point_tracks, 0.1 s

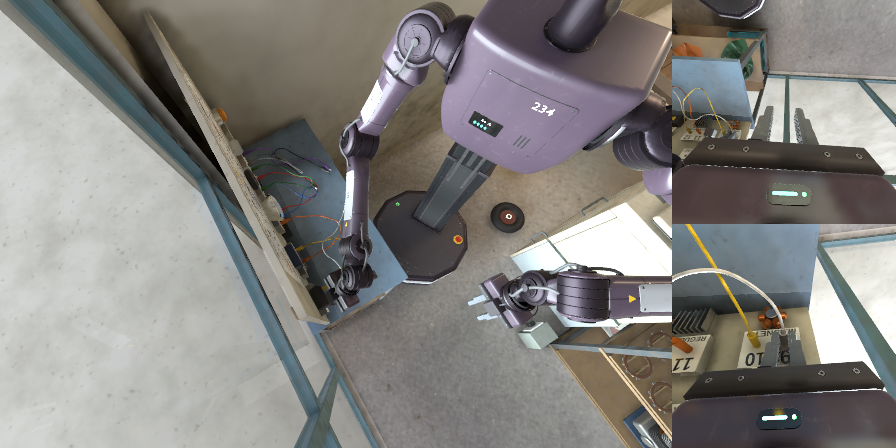R -18 240 993, -36 50 79, 50 82 -29, 11. L 360 214 802, -22 43 87, 46 84 -30, 30. Base. Camera 1125, -4 -32 -95
0: (343.8, 286.5, 0.899)
1: (326.7, 295.2, 0.998)
2: (331.6, 304.0, 0.989)
10: (511.1, 297.0, 0.697)
11: (483.4, 316.9, 0.794)
12: (471.7, 298.8, 0.809)
base: (0.000, 0.000, 0.000)

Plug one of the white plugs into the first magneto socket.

0: (344.1, 285.9, 0.898)
1: (326.1, 292.8, 0.999)
2: (333.0, 305.3, 0.986)
10: (511.1, 296.8, 0.697)
11: (483.4, 316.8, 0.794)
12: (471.7, 298.7, 0.809)
